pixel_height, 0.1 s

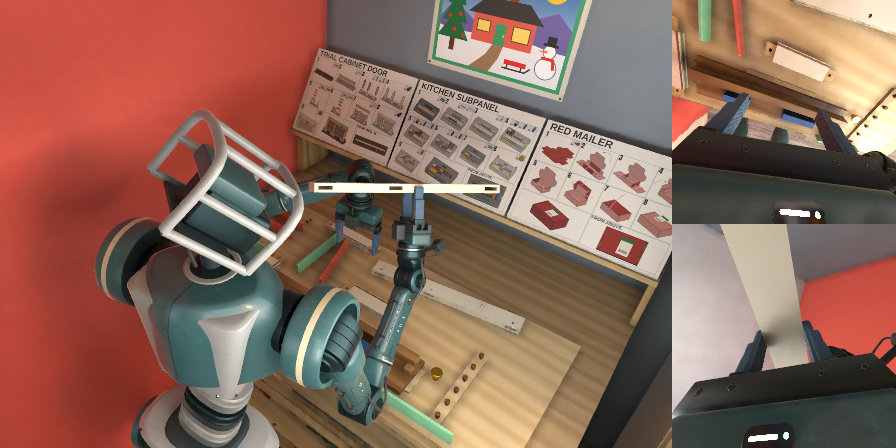R 199 704 1056, 0 -85 52, -28 50 82, 49. L 79 901 1102, 0 100 -1, 86 0 -51, 93. Base. Camera 1154, 2 61 80, 100 -3 0

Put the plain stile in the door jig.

R398192425483493494490 L343236256498517498464 B500500500
